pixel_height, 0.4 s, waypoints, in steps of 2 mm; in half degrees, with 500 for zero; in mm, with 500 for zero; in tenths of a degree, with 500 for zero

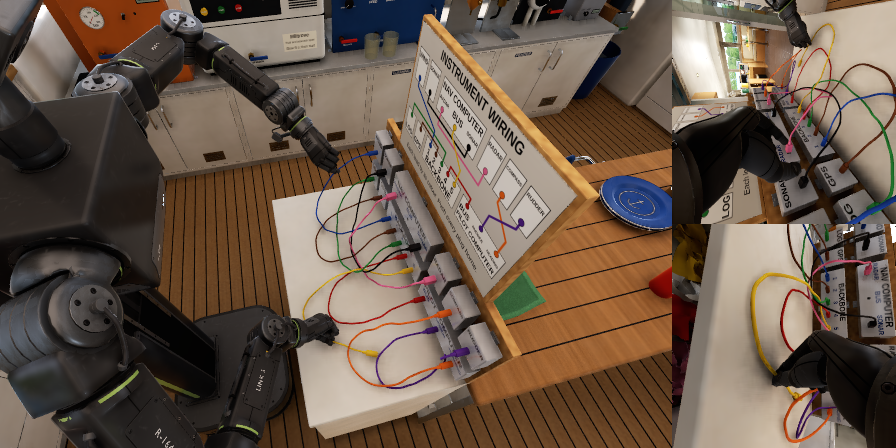R -21 849 239, 48 82 -31, 54 0 84, 0, tips 13 34 106, 13 45 106, 5 36 58, -8 34 53, -17 33 48. L -8 628 640, 67 72 16, -24 1 97, 17, tips 13 -19 105, 13 -60 105, 6 -36 62, -8 -34 55, -18 -33 50. Base. Camera 1661, -1 82 58, 100 1 0

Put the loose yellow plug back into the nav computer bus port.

R315331407500500500501t502517494i503482493m500500496r500500497l500500498 L334164516500500500499t500500500i501500500m500500500r500500500l500500500 B500500500
